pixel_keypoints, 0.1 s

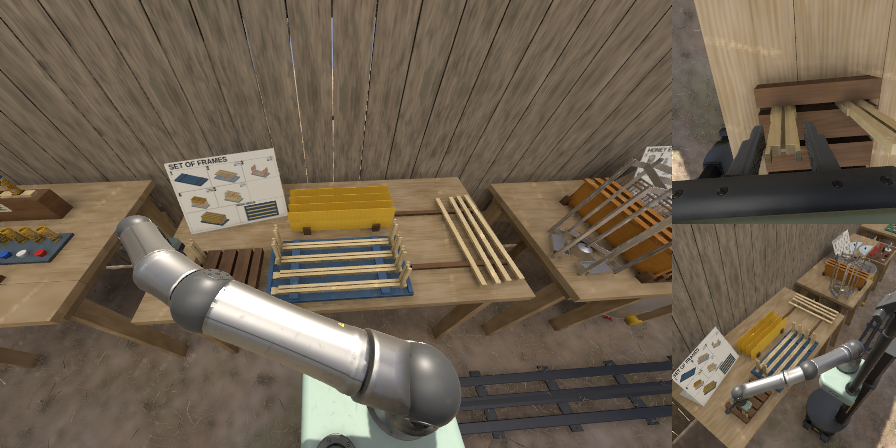R -499 161 735, 0 64 77, -7 -76 64, 41. Base. Camera 761, 0 -64 -77

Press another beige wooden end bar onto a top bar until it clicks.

R326542500344584500351559500 B500500500
